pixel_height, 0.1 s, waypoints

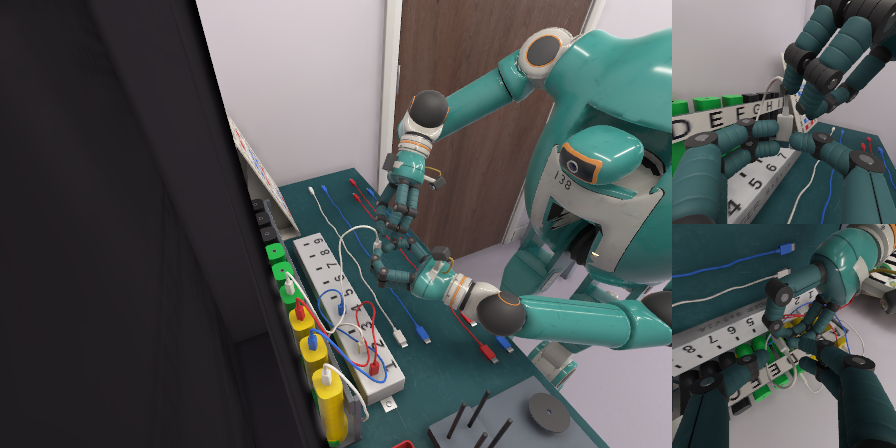R 77 429 490, -37 73 -57, 31 -49 -82, 32, tips 0 -25 145, 12 24 147, -12 24 147. L 62 468 470, -80 -6 59, 60 -2 80, 9, tips 0 14 129, 12 -13 132, -12 -11 132. Base. Camera 633, -3 65 76, 100 4 0

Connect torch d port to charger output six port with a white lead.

R381230199500496497492t500504500i500495500m500496500 L377250165500500500491t500491494i500511494m500507497 B499500500
